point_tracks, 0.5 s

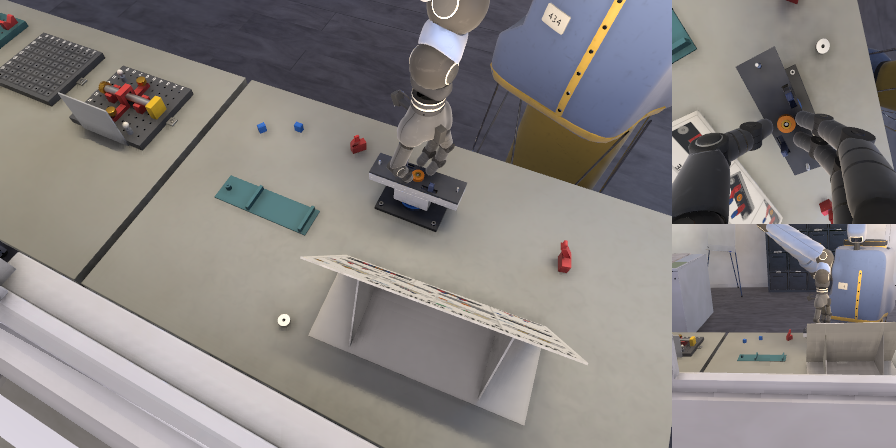R 169 -115 960, 5 53 85, 82 -50 26, 28, tips 0 -26 176, 15 24 178, -15 24 178. Base. Camera 1746, -6 -52 -85
0: (422.8, 126.7, 0.858)
1: (407.5, 172.9, 0.954)
2: (425.4, 162.1, 0.967)
3: (0.000, -0.026, 0.176)
4: (0.015, 0.024, 0.178)
5: (-0.015, 0.024, 0.178)
base: (0.000, 0.000, 0.000)

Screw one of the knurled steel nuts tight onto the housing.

0: (420.8, 95.9, 0.859)
1: (410.0, 147.7, 0.951)
2: (419.8, 131.8, 0.971)
3: (0.000, -0.025, 0.176)
